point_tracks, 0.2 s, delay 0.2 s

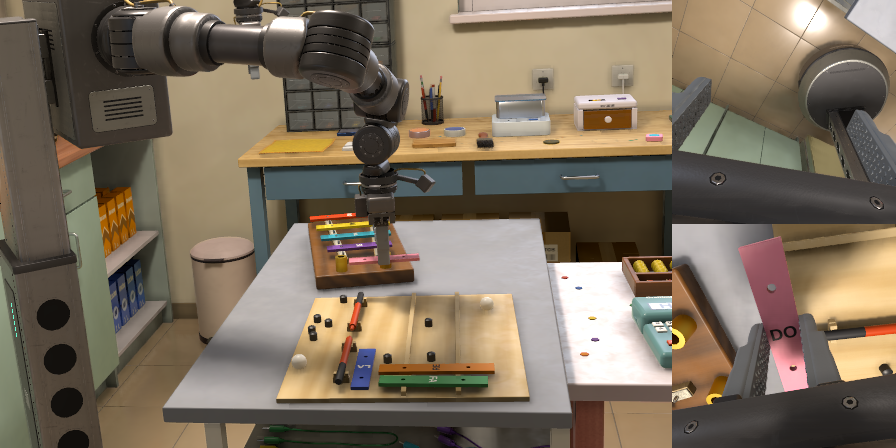R 86 56 1729, 7 96 27, -1 27 -96, 25. L -200 -371 2327, 6 96 27, 13 26 -96, 110. Base. Camera 1413, -7 -96 -27
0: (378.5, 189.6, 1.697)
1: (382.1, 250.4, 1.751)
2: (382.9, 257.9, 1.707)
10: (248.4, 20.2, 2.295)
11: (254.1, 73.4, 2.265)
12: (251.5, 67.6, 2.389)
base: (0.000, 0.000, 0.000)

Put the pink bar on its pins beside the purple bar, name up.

0: (361.9, 175.1, 1.790)
1: (365.2, 233.6, 1.841)
2: (366.6, 239.5, 1.803)
10: (248.4, 20.2, 2.295)
11: (254.1, 73.4, 2.265)
12: (251.5, 67.6, 2.390)
